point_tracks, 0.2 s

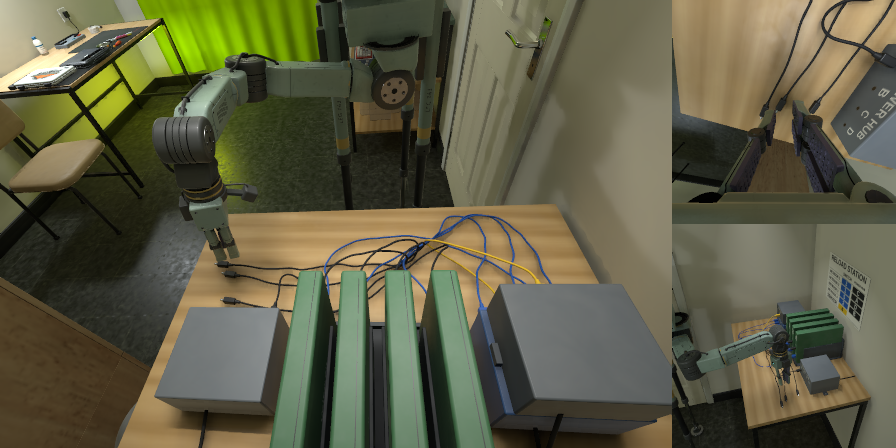R -225 46 651, 0 70 72, 28 69 -67, 21. Camera 592, -11 -66 -74
0: (208.6, 201.8, 0.564)
1: (224.6, 238.2, 0.664)
2: (225.6, 252.9, 0.637)

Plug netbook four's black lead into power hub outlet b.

0: (200.3, 198.9, 0.573)
1: (219.5, 233.7, 0.675)
2: (216.0, 248.9, 0.647)
